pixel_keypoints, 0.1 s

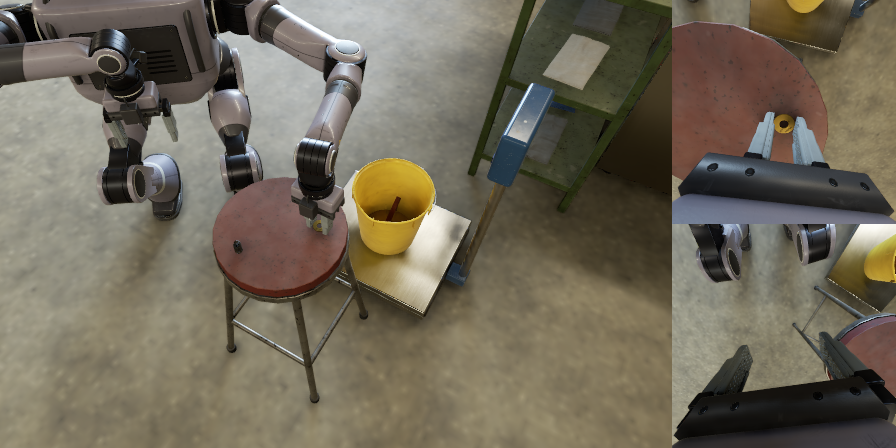R -393 -184 1044, 1 56 83, 99 -12 7, 94. L -35 -2 1053, 1 56 83, 87 40 -28, 28. Camera 1469, -1 -56 -83

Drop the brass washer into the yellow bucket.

R293302500 L480426470492487473474475472
